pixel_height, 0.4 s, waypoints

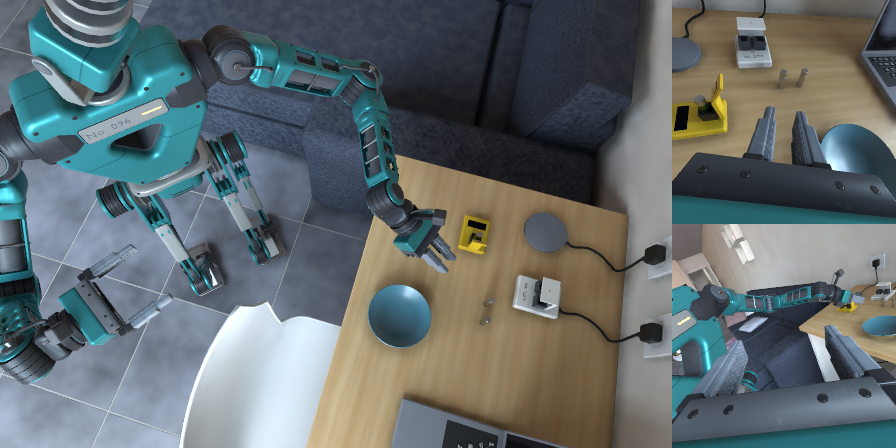R -321 736 186, 76 7 65, 63 20 -75, 94. L 238 942 269, 67 57 -48, -58 0 -81, 23. Camera 1047, 0 93 35, 100 0 0

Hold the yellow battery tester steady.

R146275311 L447249097500487500529
